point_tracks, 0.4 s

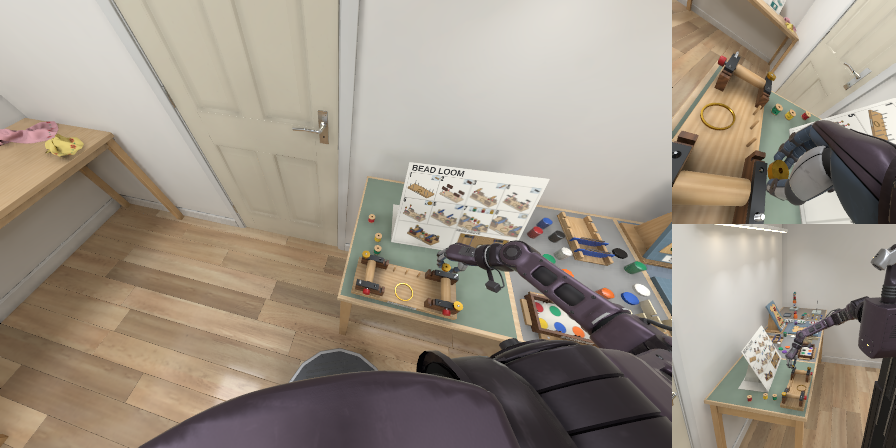R 340 132 687, 0 57 82, -75 -54 38, 19, tips 13 24 105, 20 56 105, 5 55 106, -9 36 47, -18 35 43. Base. Head -8 55. Camera 747, 0 -57 -82
0: (464.2, 247.1, 0.589)
1: (451.9, 270.0, 0.680)
2: (439.9, 262.2, 0.695)
3: (0.013, 0.024, 0.105)
4: (0.020, 0.056, 0.105)
5: (0.005, 0.055, 0.106)
6: (-0.009, 0.036, 0.047)
7: (-0.018, 0.035, 0.043)
base: (0.000, 0.000, 0.000)
head: (-0.141, 0.959)

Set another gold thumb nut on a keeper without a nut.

0: (437.5, 242.9, 0.596)
1: (426.9, 263.1, 0.693)
2: (418.8, 261.4, 0.696)
3: (0.013, 0.036, 0.101)
4: (0.019, 0.049, 0.103)
5: (0.005, 0.050, 0.103)
6: (-0.009, 0.035, 0.048)
head: (-0.143, 0.958)
